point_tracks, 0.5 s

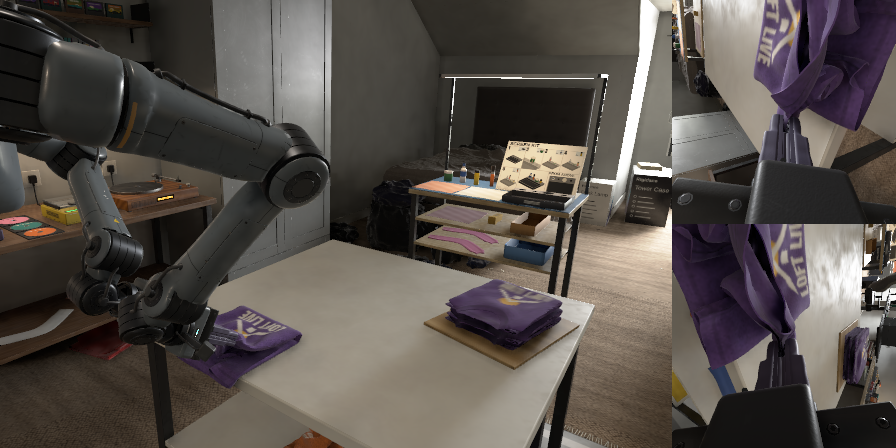R -215 226 938, 49 34 80, 33 -92 19, 4. L -343 196 1028, 49 35 80, -34 92 -19, 3. Base. Camera 577, 1 -96 -29
0: (181.6, 326.6, 0.842)
1: (224.7, 342.2, 0.936)
2: (229.2, 330.6, 0.941)
10: (132.0, 301.3, 0.932)
11: (175.6, 318.3, 1.026)
12: (180.0, 308.0, 1.030)
base: (0.000, 0.000, 0.000)

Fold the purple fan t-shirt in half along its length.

0: (177.6, 358.4, 0.847)
1: (222.6, 366.9, 0.943)
2: (226.2, 356.7, 0.946)
10: (127.7, 331.6, 0.937)
11: (173.5, 341.3, 1.033)
12: (176.8, 332.4, 1.035)
